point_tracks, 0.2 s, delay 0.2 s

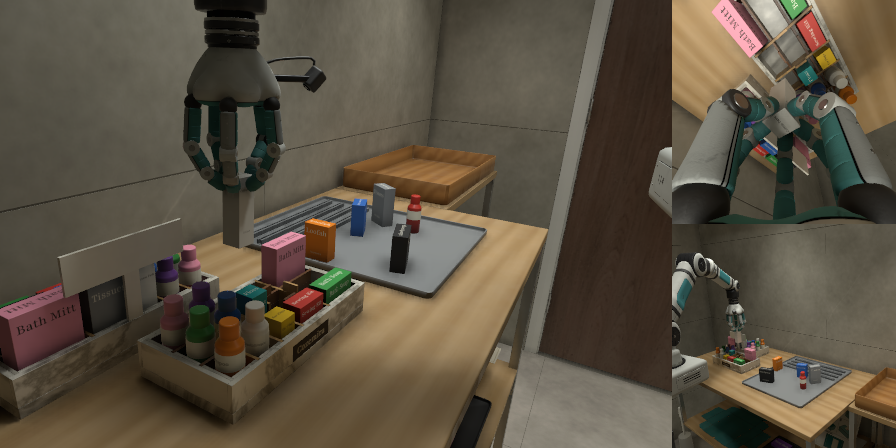R -121 -56 572, -4 94 33, -53 26 -81, 23, tips 0 -22 147, 18 -6 146, 9 15 146, -10 16 145, -19 -6 146. Base. Camera 354, 5 -95 -32
0: (232.5, 73.7, 0.533)
1: (247.7, 173.9, 0.589)
2: (223.1, 180.1, 0.555)
3: (0.000, -0.022, 0.147)
4: (0.018, -0.006, 0.146)
5: (0.009, 0.015, 0.146)
6: (-0.010, 0.016, 0.145)
7: (-0.019, -0.006, 0.146)
base: (0.000, 0.000, 0.000)

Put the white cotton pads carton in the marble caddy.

0: (215.8, 92.9, 0.520)
1: (227.8, 194.9, 0.570)
2: (211.3, 199.6, 0.547)
3: (0.000, -0.003, 0.136)
4: (-0.004, 0.000, 0.131)
5: (0.011, -0.004, 0.137)
6: (-0.012, -0.003, 0.137)
7: (0.004, 0.001, 0.131)
